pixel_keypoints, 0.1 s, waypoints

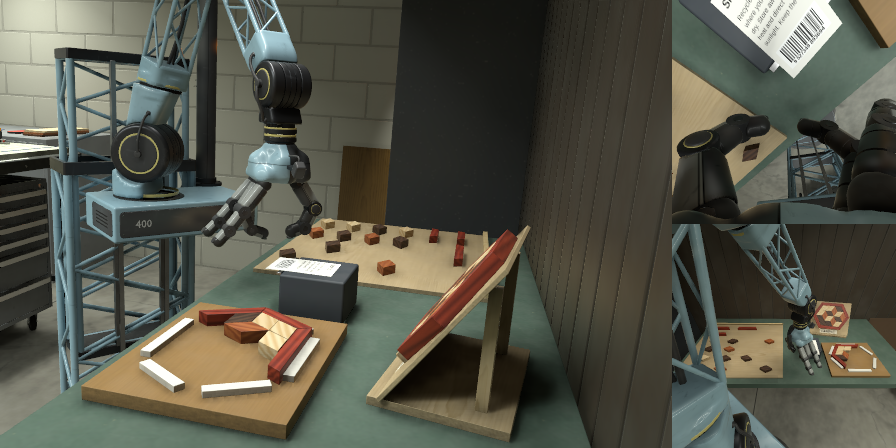R -112 23 1088, -5 98 21, -91 4 -41, 33, tips 0 -29 158, 30 117 163, 0 27 160, -30 122 159. Base. Camera 361, 6 -98 -21

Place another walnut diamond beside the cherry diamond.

R446420557458508557431510557t500499500i500505496m500500500r500503497 B500500500
